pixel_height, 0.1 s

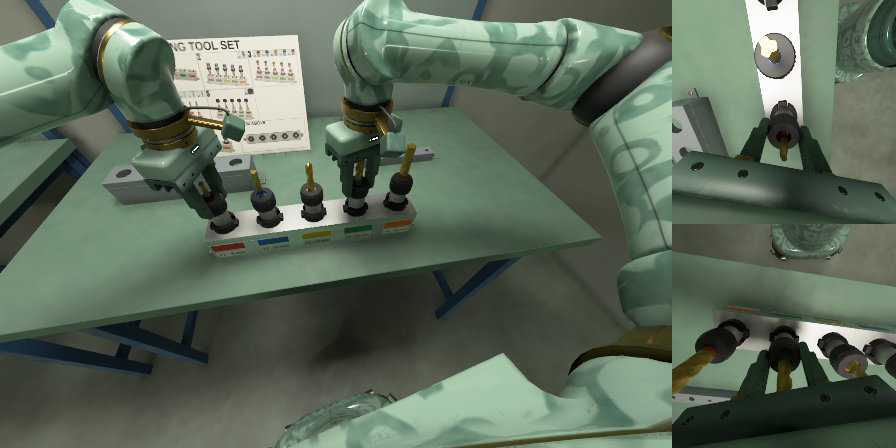R 42 282 320, 0 100 0, -86 0 -51, 40. L -217 282 277, 0 100 0, -16 0 -99, 40. Base. Camera 420, 0 78 63, 100 0 0

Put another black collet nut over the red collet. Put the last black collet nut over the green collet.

R357185136499557500490 L211201137500557500490 B500500500
